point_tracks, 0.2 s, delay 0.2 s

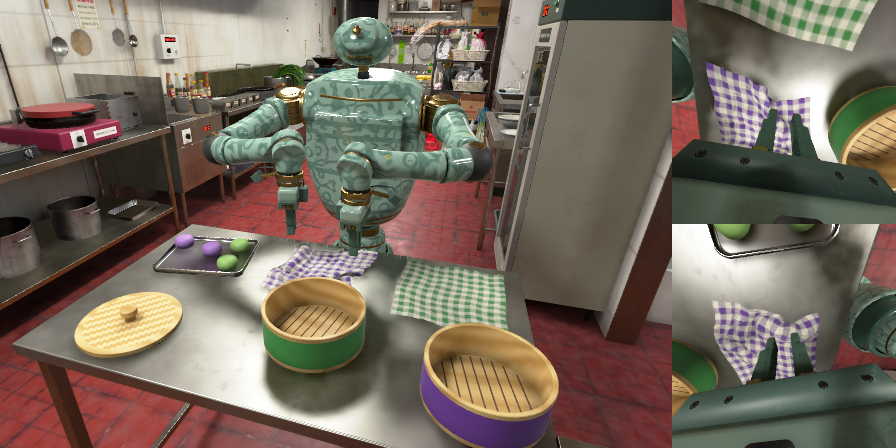R -117 9 1046, -1 91 42, -1 -42 91, 20. L 45 57 956, -1 90 44, -28 42 -86, 20. Base. Camera 554, 1 -91 -42
0: (288.6, 182.9, 0.996)
1: (289.7, 229.9, 1.028)
2: (291.1, 223.4, 1.064)
10: (355.4, 200.5, 0.903)
11: (352.0, 250.9, 0.938)
12: (355.9, 243.1, 0.973)
base: (0.000, 0.000, 0.000)

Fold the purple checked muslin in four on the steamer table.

0: (288.5, 182.2, 0.997)
1: (289.4, 229.0, 1.029)
2: (291.2, 222.5, 1.065)
10: (355.4, 200.4, 0.901)
11: (352.0, 250.9, 0.936)
12: (356.0, 243.2, 0.970)
